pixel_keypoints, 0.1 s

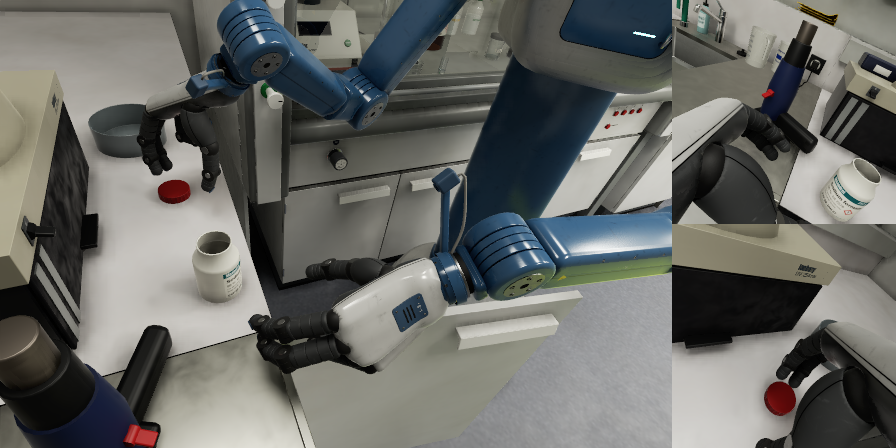R -273 -93 693, -16 80 57, -90 -36 25, 82, tips 21 15 176, 34 118 178, 9 118 178, -14 57 94, -30 55 85. L -58 102 522, -77 6 63, 51 -54 67, 96, tips 21 -8 177, 34 -125 178, 9 -125 178, -14 -58 93, -31 -55 85. Camera 1411, 11 -73 -67

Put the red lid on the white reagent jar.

R327321527360428534317397541t500500500i500500500m500499500r500500500l499500500 L529621500481570503429658497t500499500i500499500m500500500r500500500l501500500
